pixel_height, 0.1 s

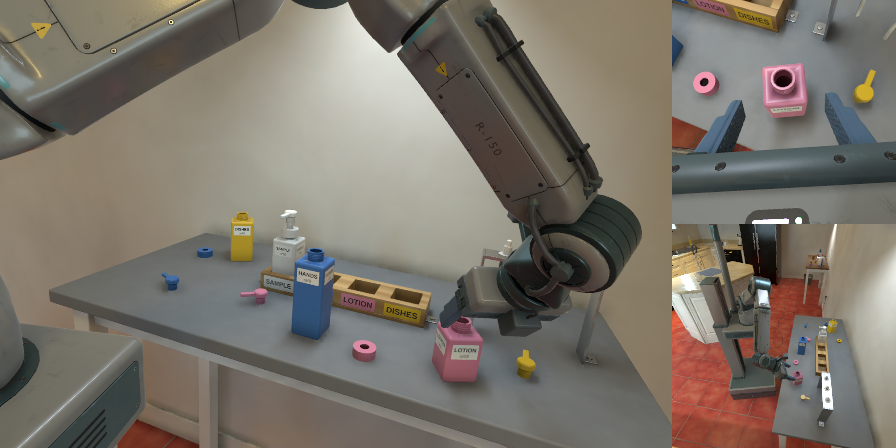R 216 251 491, -7 72 69, 100 1 8, 78. Base. Camera 367, 2 26 97, 100 -8 0

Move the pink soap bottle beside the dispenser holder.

R473320109500500500500
